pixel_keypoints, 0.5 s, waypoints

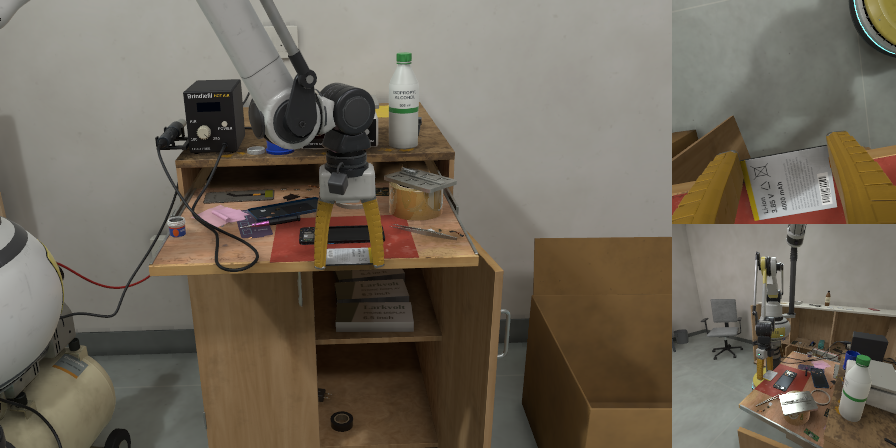R 22 66 1085, 3 93 36, -100 3 0, 76. Camera 1212, -3 -93 -37

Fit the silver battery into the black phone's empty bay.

R509439505539538504485541504
